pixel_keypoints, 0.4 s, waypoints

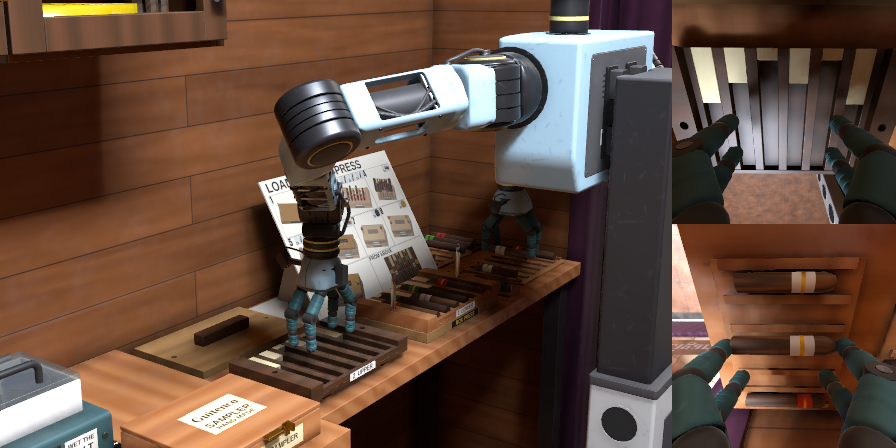R 394 50 2065, 7 96 28, -80 -12 59, 96, tips 19 -56 131, 19 57 131, -19 45 132, -19 -45 132. L -23 179 1527, 1 97 25, 60 -20 77, 86, tips 19 51 131, 19 -51 131, -19 -51 131, -19 52 131. Base. Camera 617, -1 -97 -25

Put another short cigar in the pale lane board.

R656432448681516454639508452t500504501i500494501m500502500r500498500 L485556500504646500465674500t500500500i500499500m500500500r500500500 B500500500
